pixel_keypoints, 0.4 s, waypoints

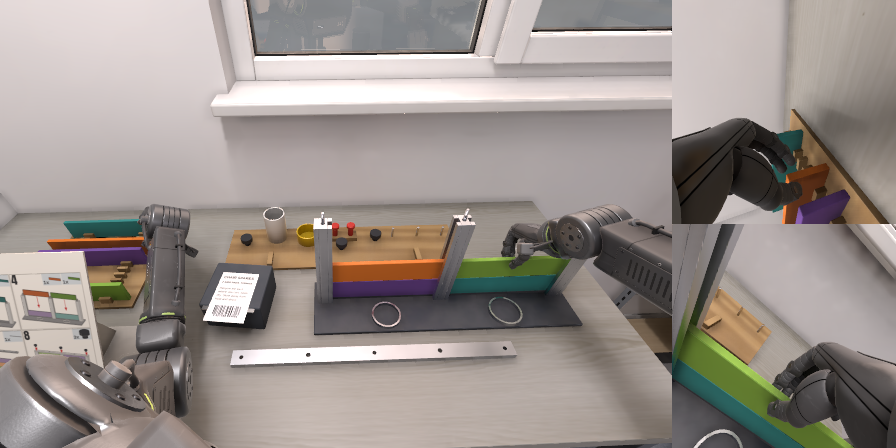R 352 72 655, -1 73 69, 0 -69 73, 5, tips 12 29 105, 21 46 106, 6 47 105, -9 36 47, -18 35 42. L -449 34 781, -74 52 43, 4 66 -75, 17, tips 12 -24 105, 20 -54 105, 6 -54 105, -9 -34 55, -18 -33 50. Base. Head 32 41. Camera 603, 0 -75 -66

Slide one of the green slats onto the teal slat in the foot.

R699487501676562496670544505t500495500i500506500m500506500r500500500l500500500 L334486510305534507313515513t500501499m500500500l500500500 B500500500
